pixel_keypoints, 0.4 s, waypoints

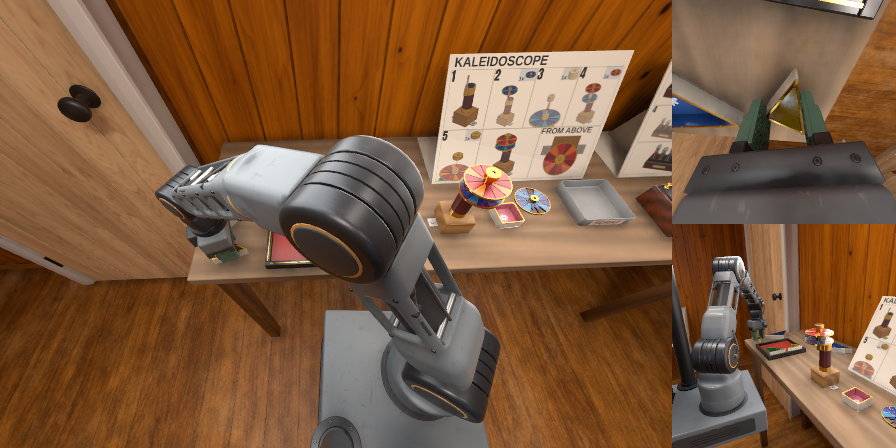R -242 52 608, 1 54 84, 36 78 -51, 37. Base. Head 1 57. Camera 568, 0 -54 -84

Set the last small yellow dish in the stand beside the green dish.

R368482477390523465392534496 B500500500
